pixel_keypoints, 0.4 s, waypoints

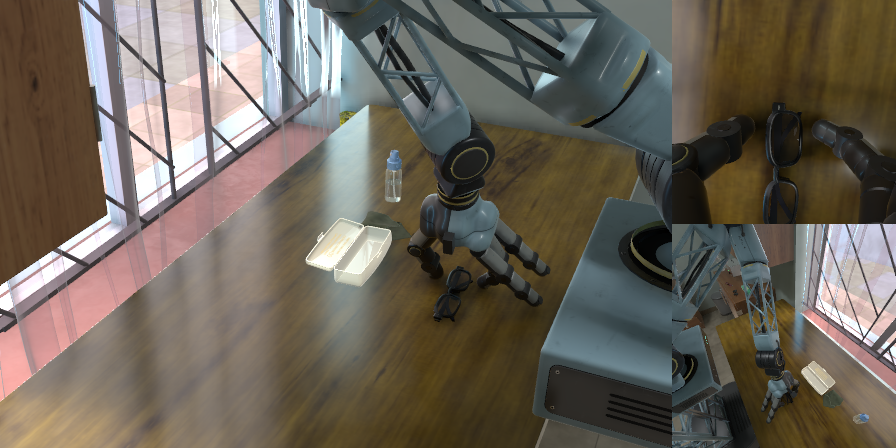R 198 78 1383, 12 67 73, 93 17 -31, 54, tips 0 -40 176, 30 123 158, 0 37 178, -30 123 158. Camera 752, 0 -88 -48

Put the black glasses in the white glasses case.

R621497501604567499641578502t500507500i500502498m500492500r500502498
